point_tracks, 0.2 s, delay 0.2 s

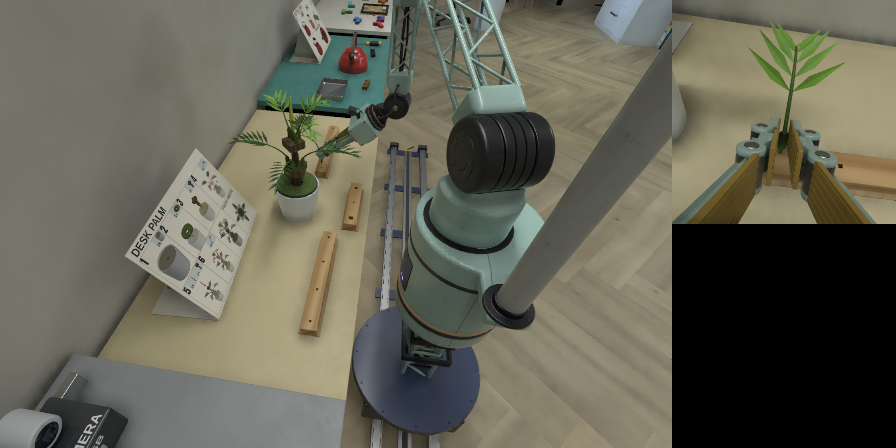R -51 -279 1313, -76 36 55, 15 -72 68, 11. Base. Camera 1583, 2 -69 -72
0: (345.9, 135.3, 1.247)
1: (321.2, 153.1, 1.302)
2: (322.6, 148.5, 1.323)
base: (0.000, 0.000, 0.000)

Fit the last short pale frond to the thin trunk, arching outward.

0: (348.4, 125.0, 1.284)
1: (324.4, 141.8, 1.343)
2: (325.3, 139.0, 1.357)
